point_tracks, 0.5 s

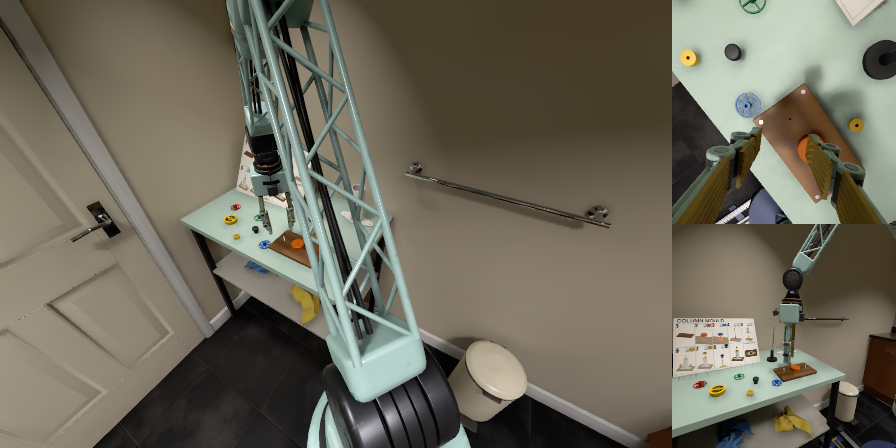R -213 5 976, 1 77 64, 97 -17 20, 63. Camera 740, 0 -77 -63
0: (273.8, 198.0, 0.900)
1: (267.7, 226.3, 0.968)
2: (289.8, 222.5, 0.984)

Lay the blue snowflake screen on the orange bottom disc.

0: (260.0, 195.9, 0.905)
1: (258.8, 225.2, 0.968)
2: (272.5, 219.5, 0.994)
